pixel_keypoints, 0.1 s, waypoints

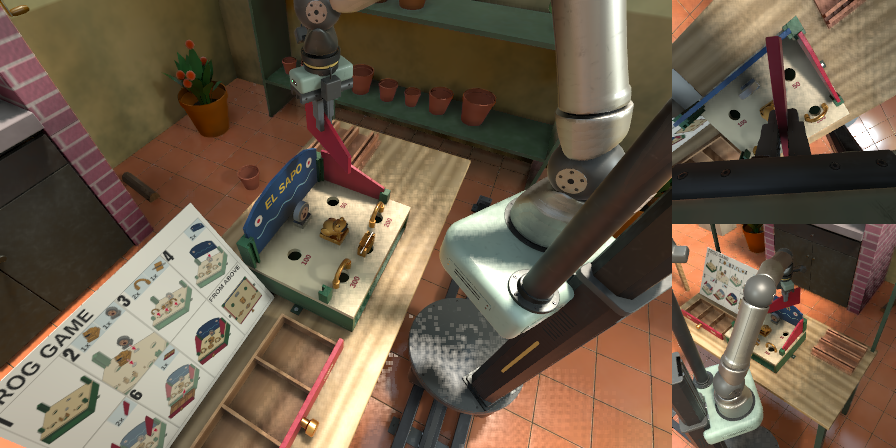R -25 -211 723, 1 62 78, 86 -41 31, 7. Base. Camera 752, -1 -63 -78

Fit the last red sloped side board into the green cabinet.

R467295430468382438477376438 B500500500
